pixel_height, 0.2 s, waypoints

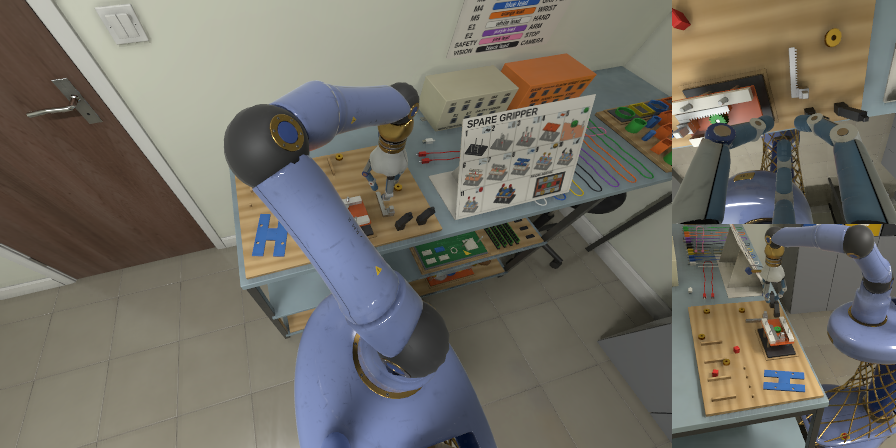R 127 576 483, 2 100 -1, 91 -2 -42, 27, tips 0 -22 147, 19 11 147, -19 11 146. Base. Head -15 57. Camera 729, 0 84 54, 100 0 0

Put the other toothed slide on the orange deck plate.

R387188148501537500499t500501500i500500500m500500500 B500500500 E502500
